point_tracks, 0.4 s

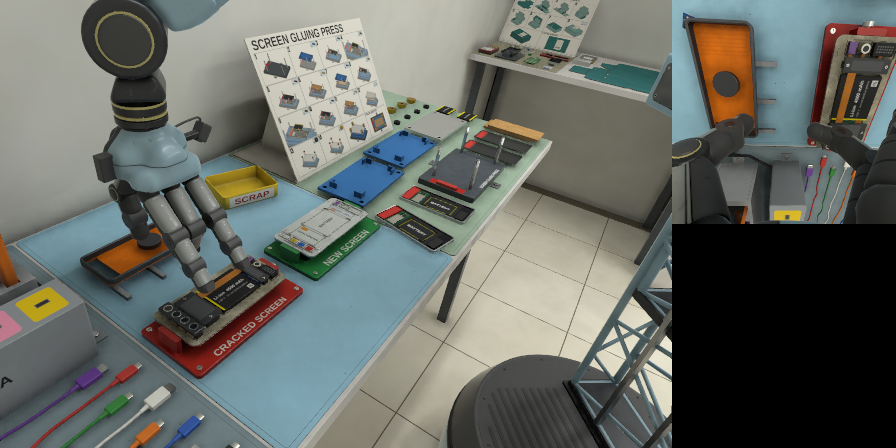R -245 24 643, -8 83 55, 81 37 -44, 63, tips 0 -49 174, 30 125 157, 0 37 164, -30 125 157. Camera 1285, 10 -82 -56
0: (148.2, 163.1, 0.577)
1: (142.1, 229.0, 0.661)
2: (180.1, 252.0, 0.624)
3: (0.000, -0.049, 0.174)
4: (0.030, 0.125, 0.157)
5: (0.000, 0.037, 0.164)
6: (-0.030, 0.125, 0.157)

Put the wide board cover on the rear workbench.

0: (177.5, 196.6, 0.525)
1: (168.5, 264.3, 0.608)
2: (206.7, 288.5, 0.576)
3: (0.000, -0.039, 0.161)
5: (0.000, 0.037, 0.163)
